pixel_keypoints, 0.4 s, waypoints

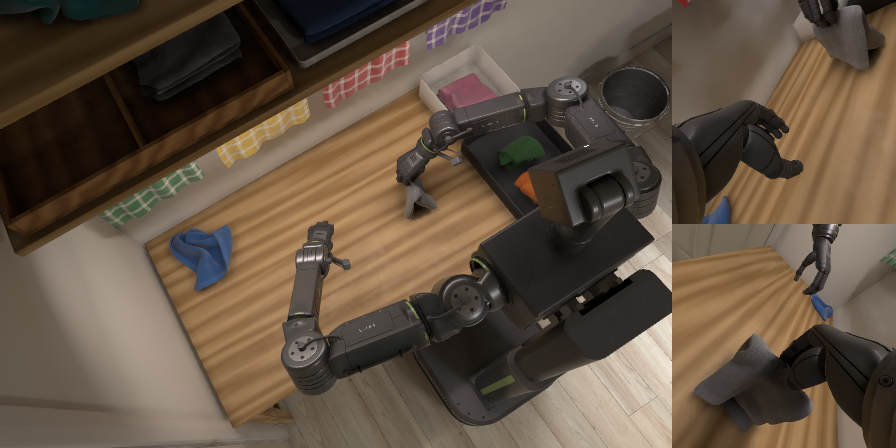R 210 -121 1487, 10 36 93, -88 47 -9, 1, tips 13 36 102, 16 50 106, 2 48 105, -11 43 102, -23 44 92. L -19 50 1446, 10 30 95, -6 95 -29, 42, tips 12 -12 104, 18 -67 105, 3 -67 105, -10 -67 102, -23 -69 92. Base. Camera 2288, -10 -36 -93

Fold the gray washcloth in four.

R575398488576427489572430489t504526485i501480491m501492496r500500500l500500500 L486507500t500500500i500501500m500500500r500500500l500500500 B500500500
